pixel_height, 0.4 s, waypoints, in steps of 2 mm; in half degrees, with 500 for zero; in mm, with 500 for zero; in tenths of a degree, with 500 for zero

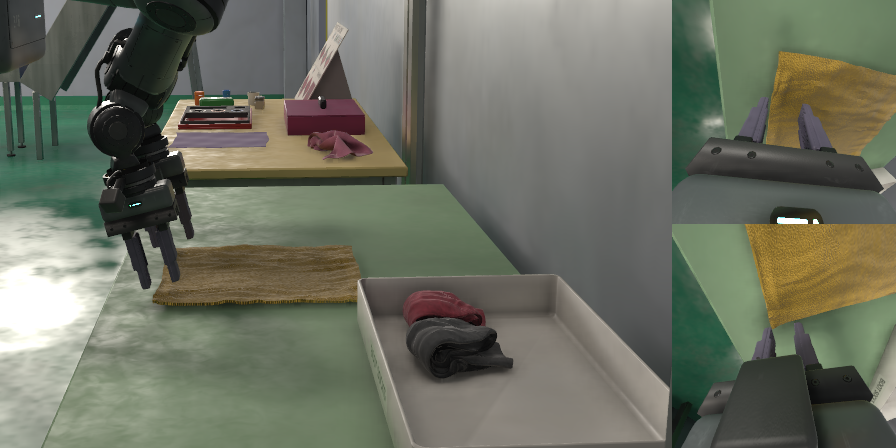R -240 413 1384, 24 97 2, 97 -24 7, 30. L -257 413 1607, 24 97 2, 97 -24 7, 44. Base. Camera 1260, 0 24 97, 100 0 0

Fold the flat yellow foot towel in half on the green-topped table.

R200244445499500508498 L207205444499500508481 B500500500
